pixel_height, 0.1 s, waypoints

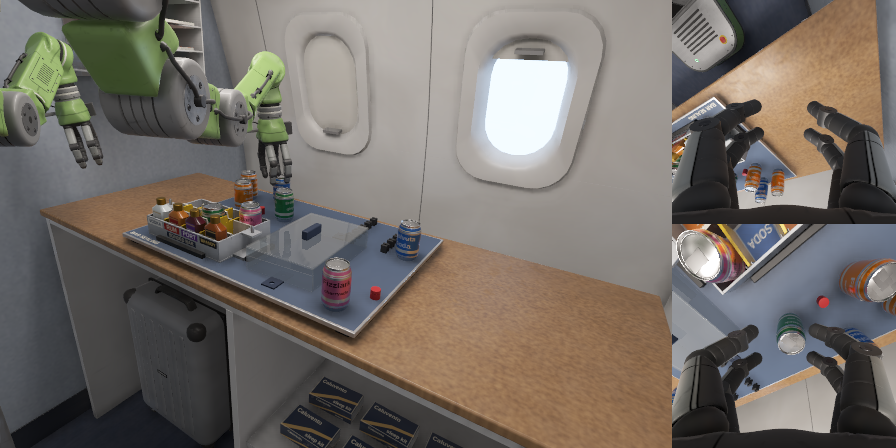R -144 279 997, 8 100 3, -43 1 90, 55, tips 19 -35 146, 18 36 146, -18 36 146, -18 -36 146. L -629 263 1011, 15 98 8, -46 0 89, 51, tips 18 33 147, 18 -33 147, -18 -32 147, -18 33 147. Base. Camera 435, 2 38 93, 100 -5 0

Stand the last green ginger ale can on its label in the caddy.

R282173155500508501501t500499500i500500500m500500500r500499500 L090157172500500500501t500501500i500500500m500500500r500499500 B500500500
